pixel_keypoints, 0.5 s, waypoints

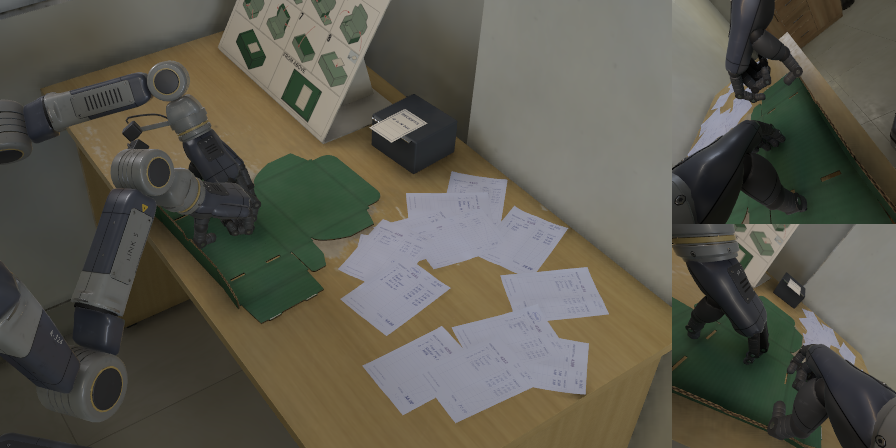R -173 19 1472, 6 72 70, 84 -42 36, 27, tips 16 18 106, 16 77 108, 6 44 75, -10 40 66, -22 39 60. L -209 -25 1585, 1 74 67, -69 -48 54, 84, tips 16 3 125, 21 -97 125, 5 -96 125, -12 -97 122, -28 -97 106. Base. Camera 1060, 0 -74 -67

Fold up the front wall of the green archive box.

R381484457378571464412569450t500499500i500500500m500500500r500500501l501501499 L373405503363464502396505505t499500500i500499500m501502501r500500500 B500500500
